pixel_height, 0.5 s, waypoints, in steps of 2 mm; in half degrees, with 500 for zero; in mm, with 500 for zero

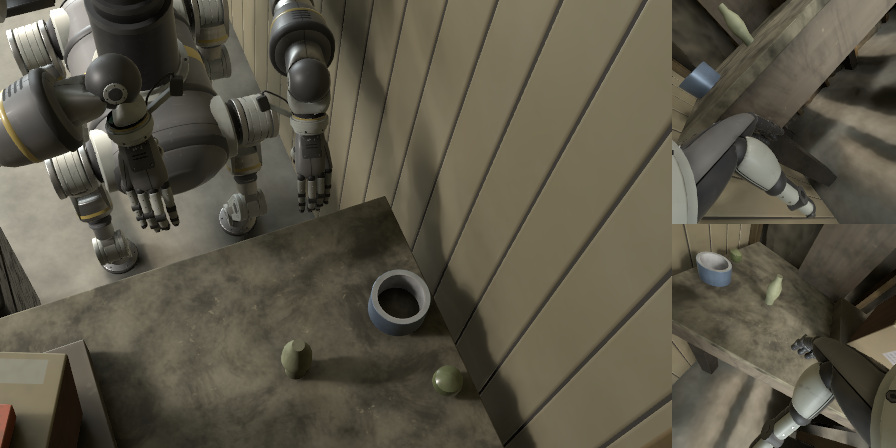R -166 1218 689, 8 97 25, 27 21 -94, 81, tips 13 -24 95, 17 104 94, 3 107 93, -11 107 91, -25 103 73. L 45 1455 831, -5 100 -2, -17 1 99, 81, tips 13 10 103, 18 -89 104, 3 -90 105, -11 -90 102, -24 -88 86. Camera 2163, 7 89 46, 100 -7 0

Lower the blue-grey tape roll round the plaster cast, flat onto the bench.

R262202514493515460500t500496498i500502499m500500501r500500500l500501500 L300183354500500500500t500500500
